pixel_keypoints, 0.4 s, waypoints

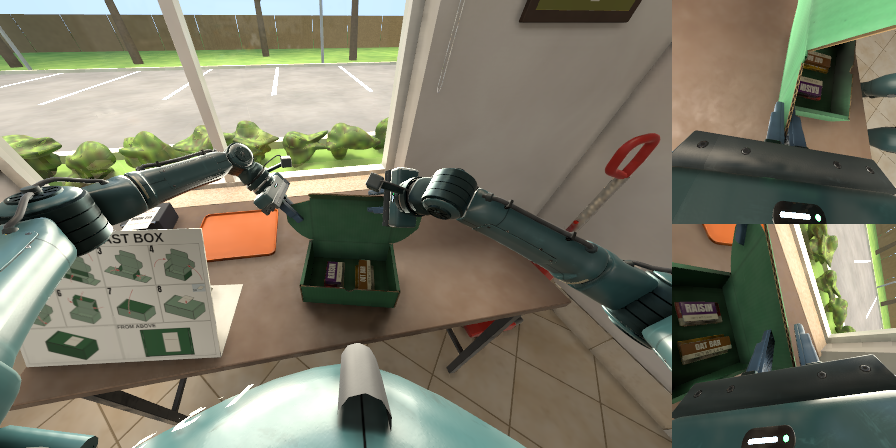R 89 -54 528, -38 -4 92, 4 -100 -3, 29. L -103 -20 622, 62 62 48, -8 66 -75, 3. Base. Head 5 42. Camera 570, 0 -74 -67

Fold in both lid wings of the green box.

R596451420552493432554432441 L429443501462491506463486496 B500500500
